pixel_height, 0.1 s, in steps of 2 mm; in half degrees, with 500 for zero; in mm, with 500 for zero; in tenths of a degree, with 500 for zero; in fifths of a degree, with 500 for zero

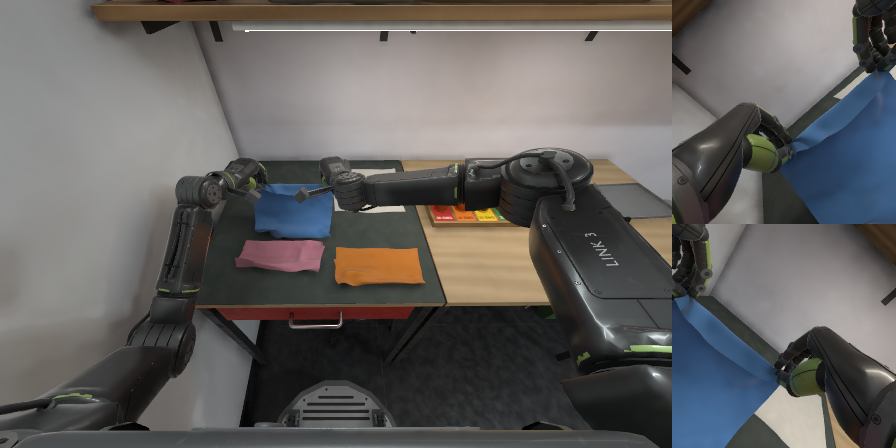R -27 439 541, -11 88 47, -21 -48 85, 0, tips 15 43 123, 22 55 125, 4 53 124, -12 49 122, -28 52 110. L -217 441 538, 12 88 46, -22 47 -85, 0, tips 16 -44 122, 21 -59 125, 4 -57 124, -13 -55 122, -28 -56 109. Base. Head 0 49. Camera 1414, 0 75 66, 100 0 0

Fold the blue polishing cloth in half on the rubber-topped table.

R326182481500500500500t501509497i499492497m500499499 L263183481499499500500t501494497i500506498m500501499r500500500l500500500 B500500500
